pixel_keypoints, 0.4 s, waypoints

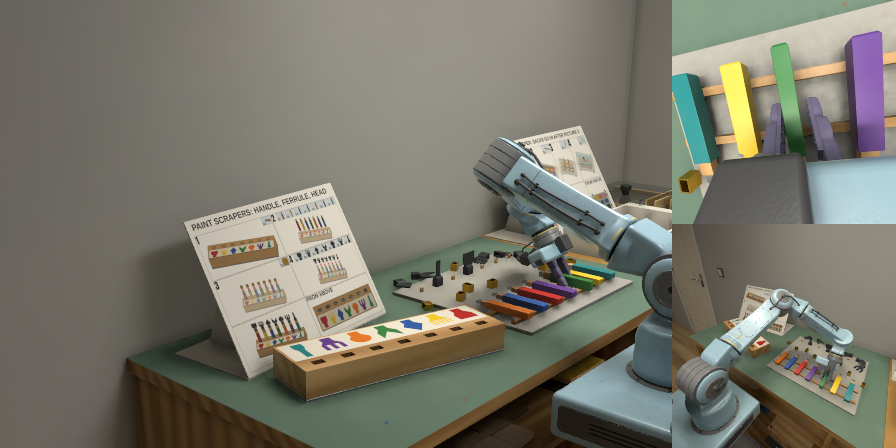R 526 125 2050, 43 89 -16, -67 20 -72, 23. Base. Camera 1526, 0 -97 -26

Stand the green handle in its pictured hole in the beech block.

R705510500732579496728582504
